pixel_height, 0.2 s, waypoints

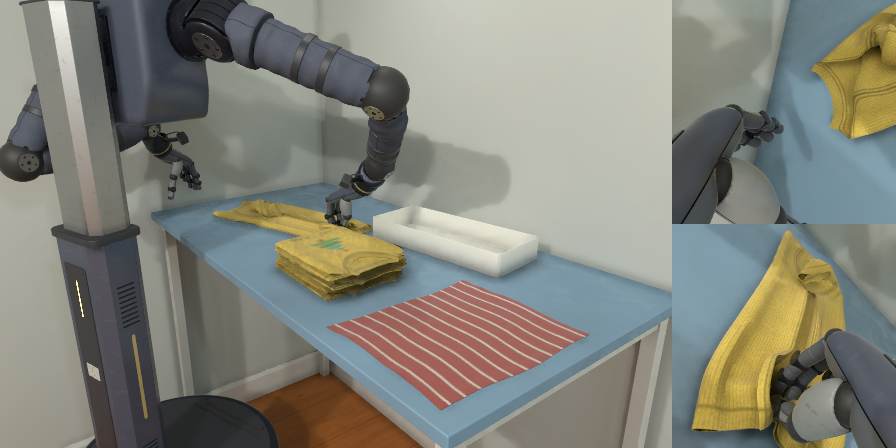R -4 428 1293, -8 99 7, -75 -10 66, 0, tips 17 42 122, 21 57 125, 4 56 123, -13 53 122, -28 55 109. L -448 360 1476, 0 100 0, -40 0 -92, 96, tips 15 12 123, 21 -106 124, 4 -106 125, -13 -107 122, -28 -104 102. Base. Camera 442, -1 30 95, 100 2 0

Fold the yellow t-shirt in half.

R336229012501499501500t502522489i499484494m500495498r500500500l500499500 L184190082t500500500i500501500m500501500r500501500l501500500 B500500500
